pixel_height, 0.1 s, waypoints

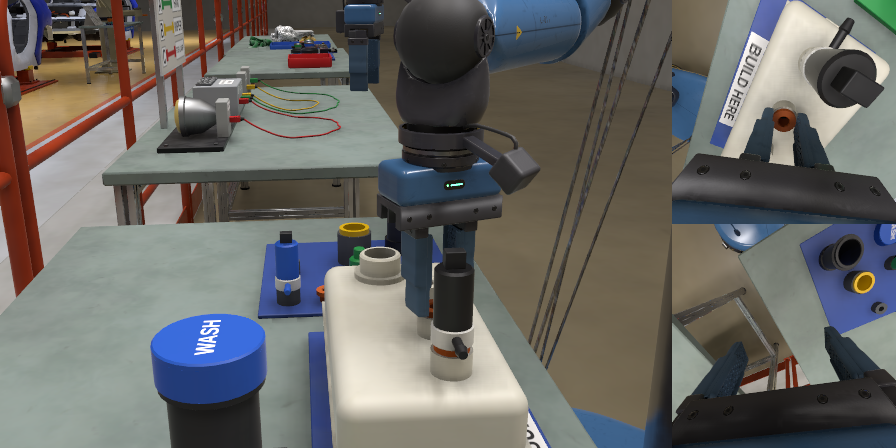R 47 146 1241, 0 100 0, -23 0 -97, 94. L 84 260 592, 0 100 0, -94 0 -35, 27. Base. Camera 400, -1 31 95, 100 2 0

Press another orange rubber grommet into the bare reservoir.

R364079254 L436297138500500499515 B500500500
